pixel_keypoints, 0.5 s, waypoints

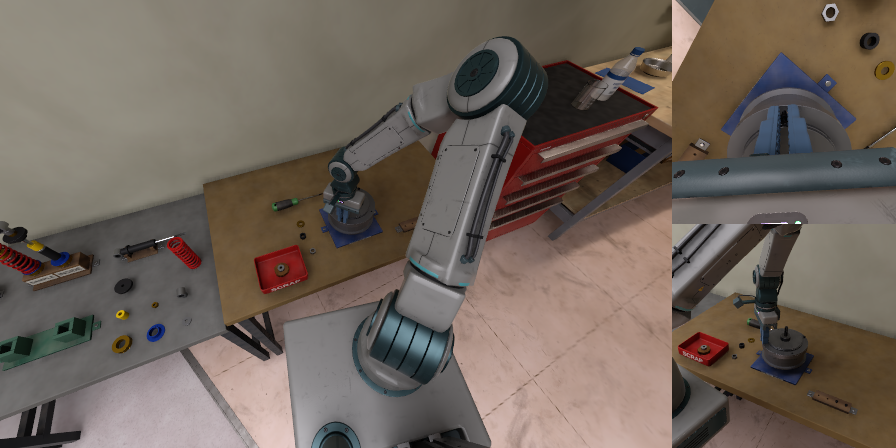R 22 -20 835, -1 57 82, -92 -33 22, 8. Base. Head -12 55. Camera 797, 0 -57 -82

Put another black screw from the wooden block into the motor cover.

R507454506508492506503489504 B500500500 E500500
